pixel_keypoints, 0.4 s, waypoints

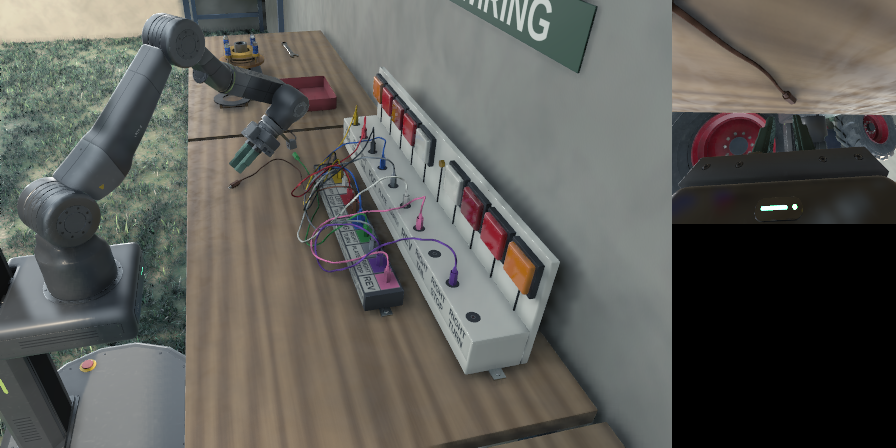R -266 -157 1407, -66 76 -1, 57 48 -67, 25. Base. Camera 1520, 0 -82 -58

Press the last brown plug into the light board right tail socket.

R423358509395410494407417500
